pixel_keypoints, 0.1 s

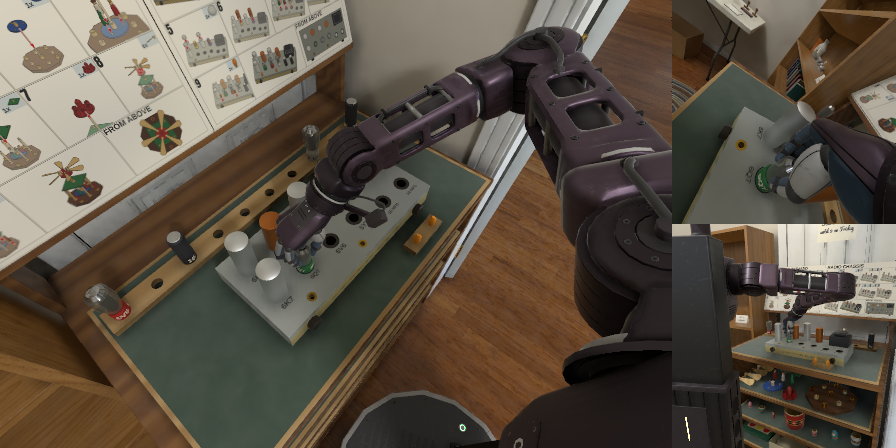R -55 56 580, -1 56 83, -87 41 -28, 18, tips 10 21 104, 16 51 105, 1 54 105, -9 36 47, -18 35 43. Base. Camera 614, -1 -56 -83

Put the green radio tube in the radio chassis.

R462489511475546505463554513t506533487i500483493m503483492r500500500l501500501 B500500500
